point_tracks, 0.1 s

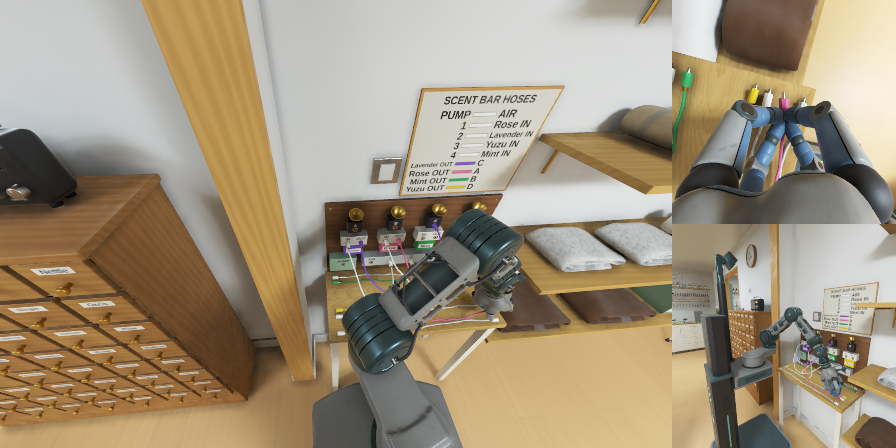R 545 296 811, 39 59 70, -37 80 -47, 7, tips 0 -15 156, 15 0 157, 0 11 158, -9 0 158. Base. Camera 810, 0 -75 -66
0: (491.5, 293.6, 0.726)
1: (488.6, 302.6, 0.817)
2: (488.2, 310.1, 0.804)
3: (0.000, -0.015, 0.156)
4: (0.015, 0.000, 0.157)
5: (0.000, 0.011, 0.158)
6: (-0.009, 0.000, 0.158)
base: (0.000, 0.000, 0.000)

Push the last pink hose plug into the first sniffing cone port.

0: (491.7, 293.7, 0.726)
1: (488.8, 303.7, 0.815)
2: (488.5, 309.2, 0.805)
3: (0.000, 0.001, 0.148)
4: (-0.011, 0.000, 0.141)
5: (0.000, -0.018, 0.139)
6: (0.019, 0.000, 0.139)
